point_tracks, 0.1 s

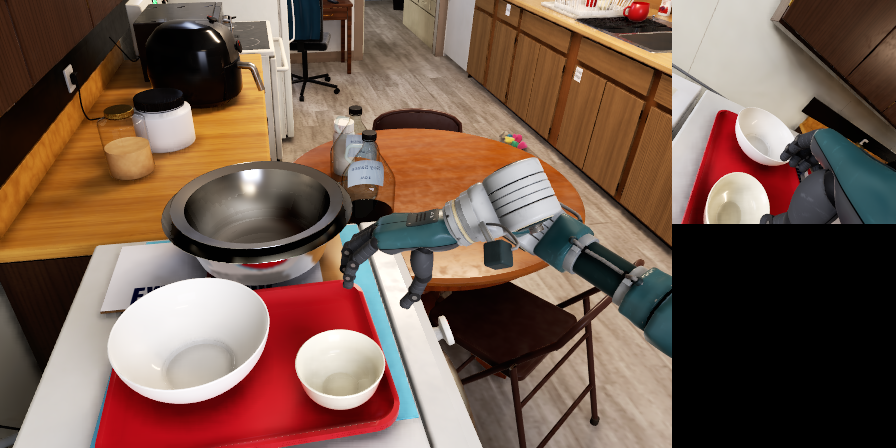R 58 88 712, -29 78 56, -93 -37 2, 66, tips 15 6 124, 21 87 126, 4 88 125, -12 88 122, -27 91 108. Camera 1677, -1 -84 -55
0: (410.9, 218.5, 0.645)
1: (407.3, 299.6, 0.711)
2: (348.0, 276.1, 0.713)
3: (0.015, 0.006, 0.124)
4: (0.021, 0.087, 0.126)
5: (0.004, 0.088, 0.125)
6: (-0.012, 0.088, 0.122)
7: (-0.027, 0.091, 0.108)

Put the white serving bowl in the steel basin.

0: (381.1, 240.4, 0.640)
1: (367.1, 313.8, 0.712)
2: (322.5, 288.5, 0.716)
3: (0.015, 0.015, 0.124)
4: (0.021, 0.082, 0.125)
5: (0.004, 0.081, 0.125)
6: (-0.012, 0.080, 0.122)
7: (-0.027, 0.082, 0.109)
